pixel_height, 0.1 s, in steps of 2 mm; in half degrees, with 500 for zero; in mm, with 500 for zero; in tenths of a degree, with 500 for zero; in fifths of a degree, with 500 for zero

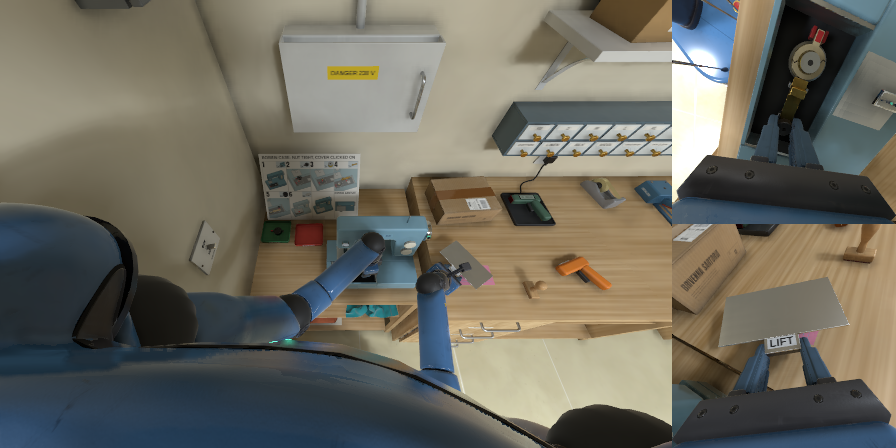R 413 821 314, 64 65 41, 54 0 -84, 44. L 113 879 346, 0 100 0, -16 0 99, 19. Base. Head 15 57. Camera 1744, 0 84 54, 100 0 0

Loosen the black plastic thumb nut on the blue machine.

R451273462500500500490 L364270433500446500492 B500500500 E500500
